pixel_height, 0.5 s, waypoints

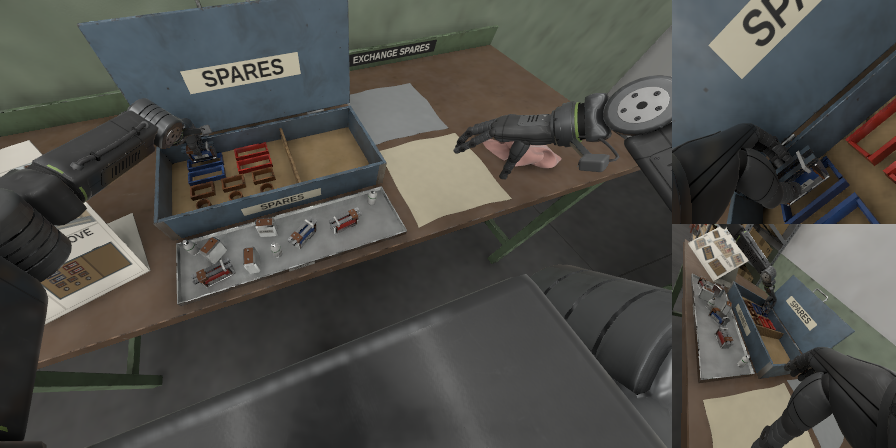R 282 353 364, -18 98 11, -82 -21 53, 81, tips 13 -10 103, 18 89 104, 3 90 105, -11 90 102, -24 88 86. L -371 467 532, -3 99 14, 34 14 -93, 21, tips 12 -21 105, 19 -55 106, 5 -56 105, -9 -36 47, -18 -35 43. Base. Head -20 58. Camera 545, 0 85 53, 100 0 0

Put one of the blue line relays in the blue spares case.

R480160192 L198149073515500505485t503481494i499509497m499507497r500501500l500500500 B500500500
